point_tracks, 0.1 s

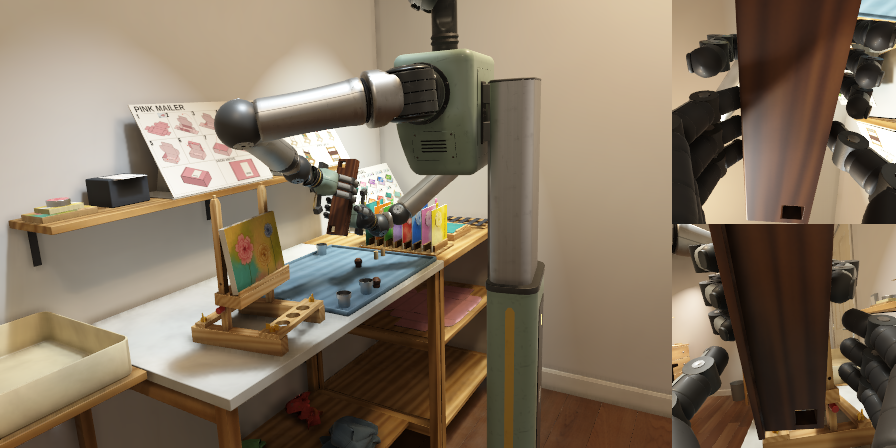R 20 -47 1623, -52 -22 -82, -84 -5 55, 85, tips 0 -52 145, 23 50 147, 0 51 147, -23 51 147. L 19 -95 1617, 53 21 82, -83 -5 55, 56, tips 0 38 145, 23 -36 147, 0 -35 146, -23 -35 147. Base. Camera 560, -6 -98 -21
0: (361.0, 216.5, 1.721)
1: (356.8, 208.0, 1.594)
2: (327.2, 206.6, 1.652)
3: (0.000, -0.052, 0.145)
4: (0.023, 0.050, 0.147)
5: (0.000, 0.051, 0.147)
6: (-0.023, 0.051, 0.147)
10: (319.1, 180.0, 1.519)
11: (331.0, 190.9, 1.639)
12: (352.2, 191.4, 1.596)
13: (0.000, 0.038, 0.145)
14: (0.023, -0.036, 0.147)
15: (0.000, -0.035, 0.146)
16: (-0.023, -0.035, 0.147)
base: (0.000, 0.000, 0.000)

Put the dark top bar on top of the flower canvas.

0: (362.6, 217.5, 1.731)
1: (358.7, 209.1, 1.603)
2: (328.9, 207.7, 1.661)
3: (0.000, -0.053, 0.145)
6: (-0.023, 0.052, 0.147)
10: (319.1, 179.9, 1.519)
11: (333.0, 190.8, 1.635)
12: (350.1, 191.3, 1.600)
13: (0.000, 0.011, 0.138)
14: (0.023, -0.019, 0.144)
15: (0.000, -0.019, 0.143)
16: (-0.023, -0.020, 0.144)
base: (0.000, 0.000, -0.001)
